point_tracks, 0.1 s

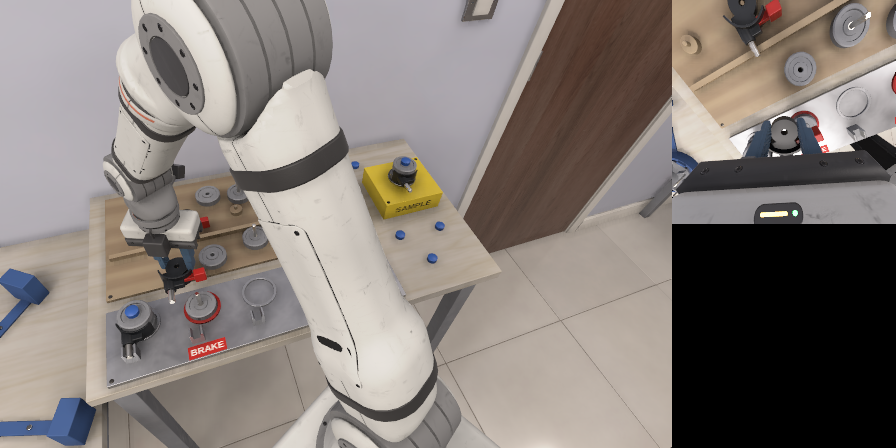R -288 69 726, -6 64 76, 100 6 4, 36. Base. Camera 1594, 6 -65 -76
0: (158.2, 217.8, 0.634)
1: (160.7, 260.1, 0.725)
2: (191.9, 261.7, 0.727)
base: (0.000, 0.000, 0.000)

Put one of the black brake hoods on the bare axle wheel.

0: (172.8, 233.2, 0.618)
1: (176.8, 274.9, 0.709)
2: (202.6, 276.2, 0.710)
